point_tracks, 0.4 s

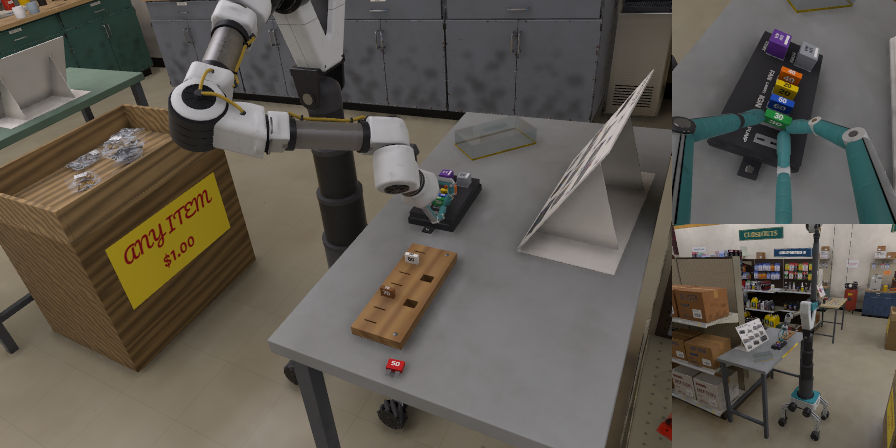R 247 -47 1270, 47 18 86, 80 33 -50, 18, tips 0 -30 199, 5 6 200, -8 4 200. Base. Camera 1636, -15 -82 -55
0: (424.0, 191.2, 1.166)
1: (433.8, 200.5, 1.280)
2: (448.5, 205.6, 1.260)
3: (0.000, -0.030, 0.199)
4: (0.005, 0.006, 0.200)
5: (-0.008, 0.004, 0.200)
base: (0.000, 0.000, 0.000)

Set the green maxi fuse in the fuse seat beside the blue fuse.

0: (424.5, 191.6, 1.167)
1: (434.5, 201.1, 1.280)
2: (448.5, 205.9, 1.262)
3: (0.000, -0.045, 0.199)
4: (0.009, 0.003, 0.199)
5: (-0.007, 0.004, 0.200)
